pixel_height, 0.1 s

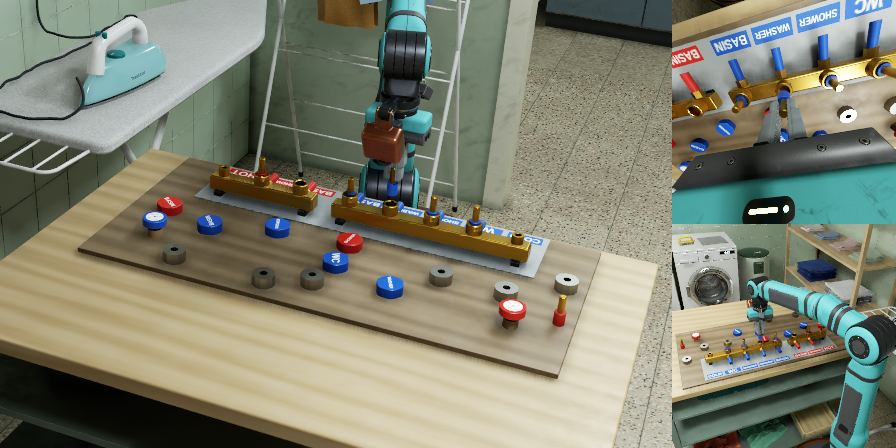R 155 864 1777, 0 100 -1, 93 0 -36, 10. Base. Camera 1004, 3 48 88, 100 -6 0

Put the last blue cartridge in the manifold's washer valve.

R392181121500500500490 B500500500
